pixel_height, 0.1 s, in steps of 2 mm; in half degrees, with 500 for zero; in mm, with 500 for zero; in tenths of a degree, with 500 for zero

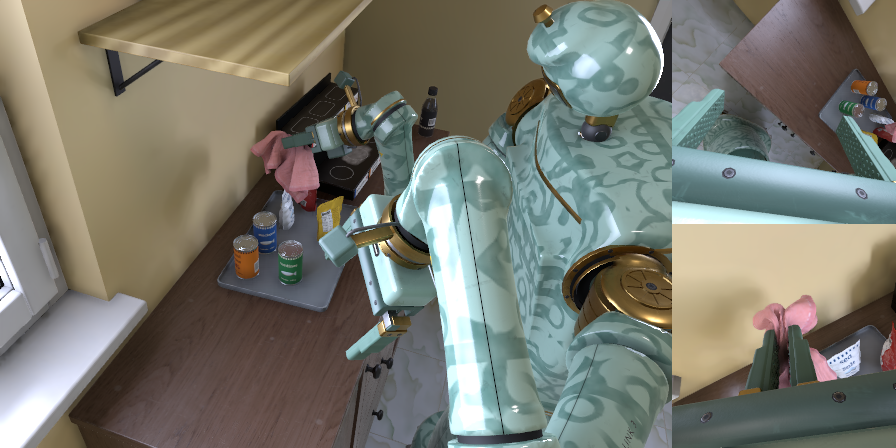R -53 548 917, -82 46 35, 48 22 85, 11. L 38 451 425, -38 90 21, -21 -31 93, 110. Base. Camera 1609, 3 63 78, 100 -5 0

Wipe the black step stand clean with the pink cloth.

R300123534500514498495 L347298579500500500500 B500500500
